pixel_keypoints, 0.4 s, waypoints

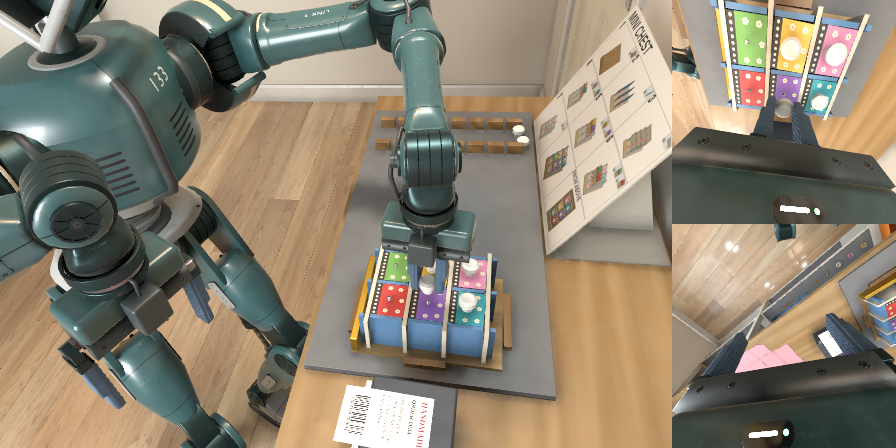R -183 132 551, 11 73 68, 60 -60 54, 110. L 128 79 735, 11 73 67, 94 14 -31, 23. Base. Camera 706, -11 -73 -68

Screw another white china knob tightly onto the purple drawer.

R279574500 L591504521602600520579593516 B500500500
